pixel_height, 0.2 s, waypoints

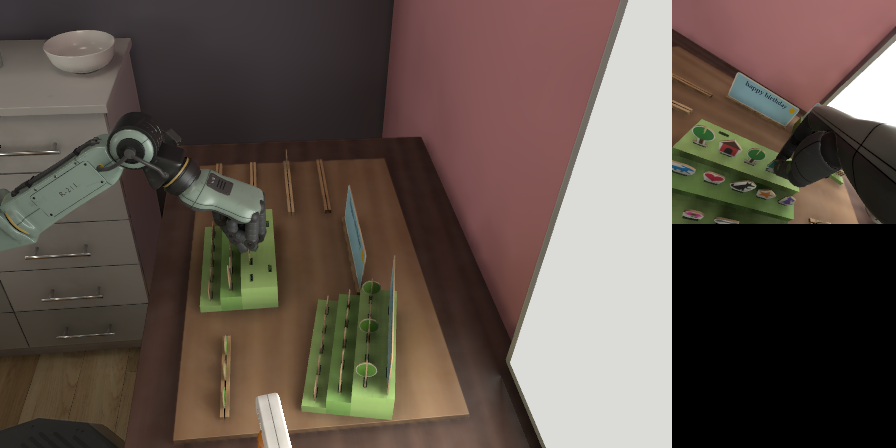R -134 692 799, 13 99 2, 99 -13 -8, 0, tips 20 48 148, 22 63 150, 8 54 76, -13 51 68. Base. Camera 797, 2 63 78, 100 -3 0

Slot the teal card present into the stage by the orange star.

R249245099500497500500t502512496i502488495m499500500r500499500 B500500500
